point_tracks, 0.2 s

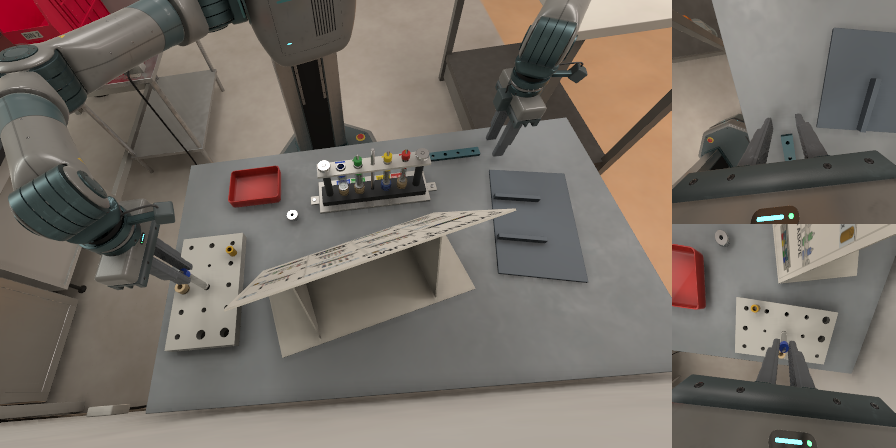R -294 94 591, 11 46 88, 7 88 -47, 16. L 401 -203 774, 10 46 88, 7 88 -46, 42. Camera 659, -10 -46 -88
0: (140.0, 247.5, 0.485)
1: (183.1, 262.8, 0.600)
2: (180.0, 280.9, 0.583)
10: (514.1, 104.1, 0.668)
11: (498.5, 151.9, 0.759)
12: (490.7, 133.0, 0.788)

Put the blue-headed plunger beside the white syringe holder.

0: (143.8, 249.7, 0.493)
1: (184.9, 268.3, 0.604)
2: (183.3, 278.2, 0.594)
10: (514.2, 104.1, 0.668)
11: (498.5, 151.9, 0.759)
12: (490.7, 132.9, 0.788)
